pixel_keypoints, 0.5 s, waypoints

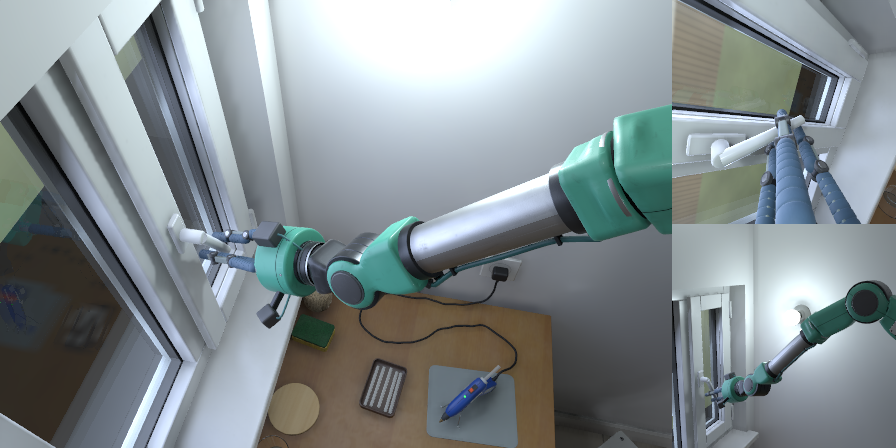R -198 43 871, -80 -6 60, 58 -33 74, 28. Camera 1965, -3 -62 -78

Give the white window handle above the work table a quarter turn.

R434524498380489506389475473
